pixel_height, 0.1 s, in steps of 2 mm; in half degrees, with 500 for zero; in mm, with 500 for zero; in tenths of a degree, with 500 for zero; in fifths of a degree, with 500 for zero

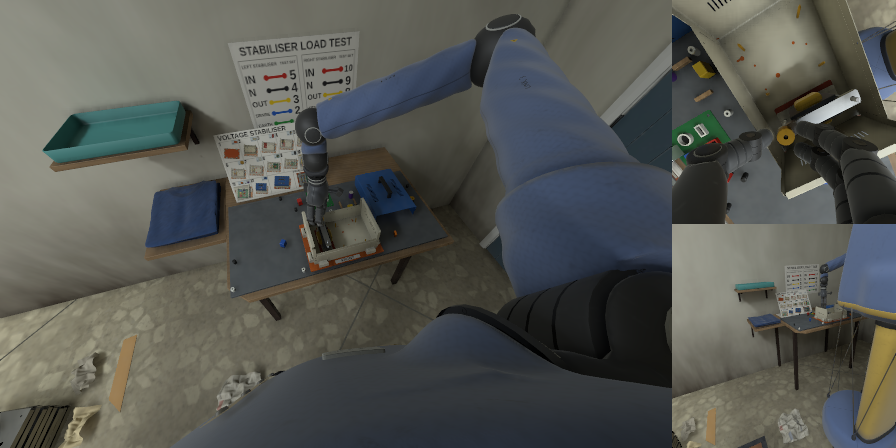R -61 670 545, 0 100 -1, -26 0 -97, 28, tips 0 -26 177, 15 25 178, -15 24 178. Base. Head -17 53. Camera 1572, 0 80 60, 100 0 0

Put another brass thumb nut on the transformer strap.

R319212459t500500500i500500500m500500500
